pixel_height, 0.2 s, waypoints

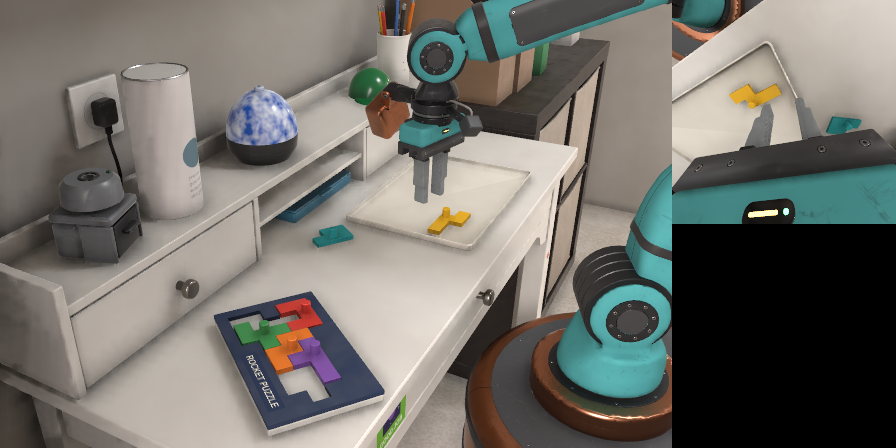R 143 474 1025, 0 100 -1, -70 -1 -72, 32. Camera 558, -1 46 89, 100 1 0

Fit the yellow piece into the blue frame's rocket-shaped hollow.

R445184075501478500500
